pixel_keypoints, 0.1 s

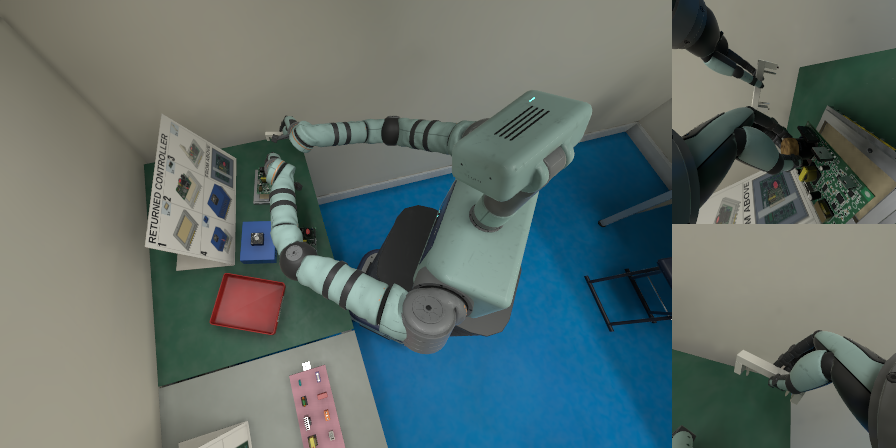R -187 -317 1051, -48 20 85, 0 -97 23, 9, tips 12 30 105, 18 52 107, 2 51 108. L -234 -188 1041, -50 25 83, -1 95 -30, 21, tips 13 -24 105, 18 -59 107, 3 -56 107. Base. Camera 1005, 3 -36 -93

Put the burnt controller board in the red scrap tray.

R458338500446368501446361499t500515495i499492498m501493497 L440402461429430467429420463t500486496i499507498m500507498 B500500500
